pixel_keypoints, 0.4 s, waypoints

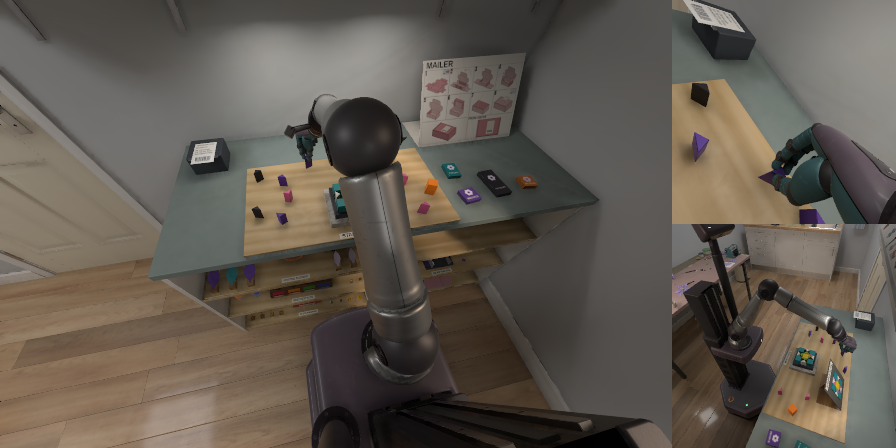R -102 -241 809, 0 58 81, -58 -66 48, 3, tips 15 37 124, 25 54 126, 6 56 125, -10 40 62, -21 40 56. Base. Head -12 54. Camera 1418, 0 -58 -81

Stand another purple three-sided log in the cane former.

R480333394485391399484389396t502513496i497492497m500494497r500501495l500501497 B500500500
